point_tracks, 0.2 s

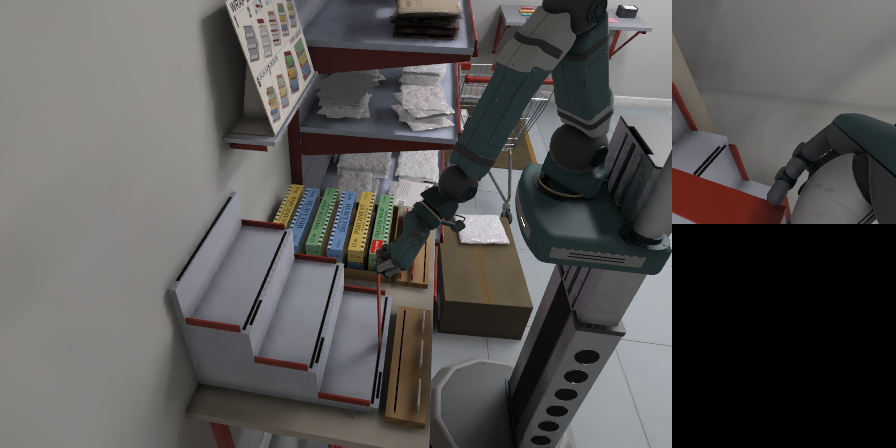R 83 87 961, -64 39 66, -30 66 -68, 26, tips 17 4 125, 20 46 115, 7 44 74. Base. Camera 1845, -1 -78 -62
0: (418.2, 244.1, 0.882)
1: (377.3, 256.9, 0.977)
2: (372.0, 272.8, 0.945)
3: (0.017, 0.004, 0.125)
4: (0.020, 0.046, 0.115)
5: (0.007, 0.044, 0.074)
base: (0.000, 0.000, 0.000)

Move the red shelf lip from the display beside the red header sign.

0: (420.8, 242.1, 0.888)
1: (377.6, 257.1, 0.976)
2: (373.9, 267.5, 0.954)
3: (0.020, 0.026, 0.124)
4: (0.020, 0.035, 0.107)
